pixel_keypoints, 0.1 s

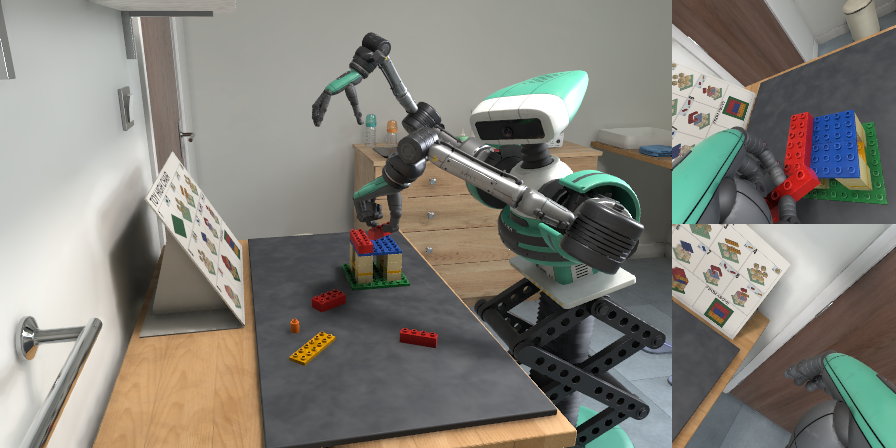R 8 -279 1441, 0 94 33, -98 6 -17, 96, tips 15 -12 123, 21 106 124, 4 106 125, -13 107 122, -28 104 102. L 89 18 1080, 1 95 32, 66 24 -71, 4, tips 18 -33 107, 18 -59 109, 7 -45 63, -10 -43 56, -22 -42 51. Base. Camera 513, -1 -95 -32

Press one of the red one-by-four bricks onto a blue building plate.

R502278500t500500500 L549424521551510521546506520t502483490i504519487r500500500l500500500 B500500500
